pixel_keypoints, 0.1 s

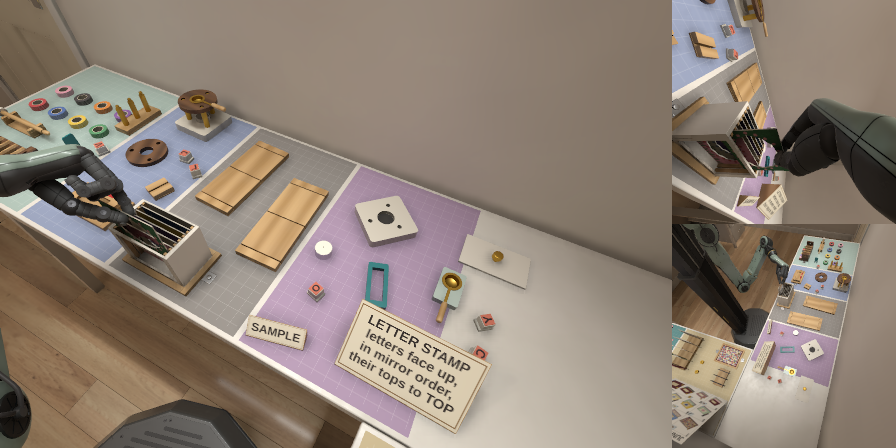R -356 -19 556, 67 62 40, 48 -78 40, 0, tips 20 49 148, 22 65 150, 8 54 76, -13 52 67. Base. Camera 619, 5 -62 -78

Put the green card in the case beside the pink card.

R224425535290504536297491535t501509497i502491497m500500500r500500500
